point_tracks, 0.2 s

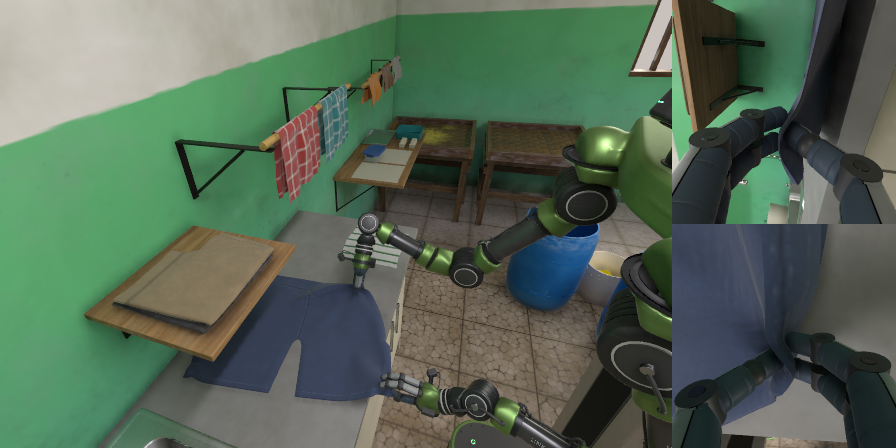R 78 221 1225, -8 81 58, 18 -56 81, 0, tips 0 -7 142, 12 9 145, -12 9 145. L 133 430 916, -94 -21 26, -2 82 58, 0, tips 0 6 146, 12 -6 147, -12 -7 148. Base. Camera 1838, -5 -83 -56
0: (361.1, 259.6, 1.156)
1: (356.4, 286.7, 1.217)
2: (357.1, 282.7, 1.234)
3: (0.000, -0.007, 0.142)
4: (0.012, 0.009, 0.145)
5: (-0.012, 0.009, 0.145)
10: (430.0, 398.8, 0.884)
11: (384.2, 385.2, 0.921)
12: (385.0, 381.2, 0.910)
13: (0.000, 0.006, 0.146)
14: (0.012, -0.006, 0.147)
15: (-0.012, -0.007, 0.148)
base: (0.000, 0.000, 0.000)

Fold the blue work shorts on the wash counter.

0: (369.1, 258.2, 1.146)
1: (360.6, 284.6, 1.209)
2: (361.4, 280.7, 1.225)
3: (0.000, 0.004, 0.137)
4: (0.012, -0.001, 0.140)
5: (-0.012, -0.001, 0.141)
10: (432.4, 393.5, 0.869)
11: (385.7, 381.4, 0.908)
12: (386.2, 377.1, 0.897)
13: (0.000, -0.015, 0.135)
14: (0.012, 0.010, 0.140)
15: (-0.012, 0.011, 0.139)
